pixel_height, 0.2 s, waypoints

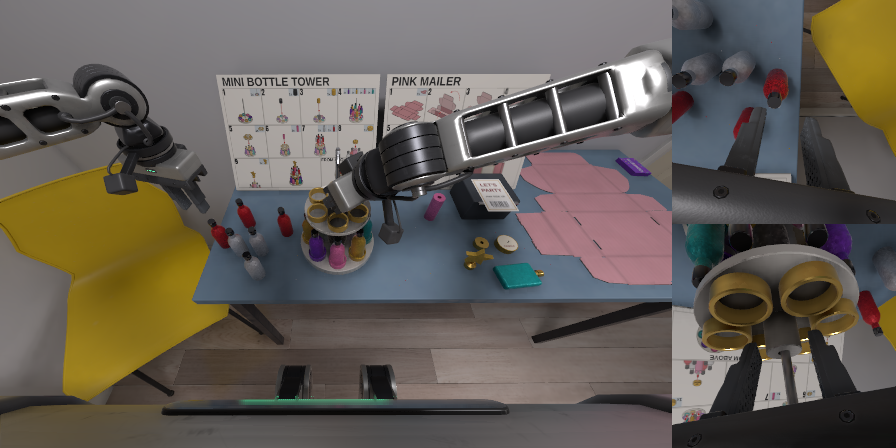R 7 318 311, -37 79 49, -80 0 -60, 42. L -290 340 309, 0 100 0, -97 0 22, 32. Base. Head 0 53. Camera 489, 0 80 61, 100 0 0

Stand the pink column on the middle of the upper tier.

R350188201500500500500 L192203150 B500500500
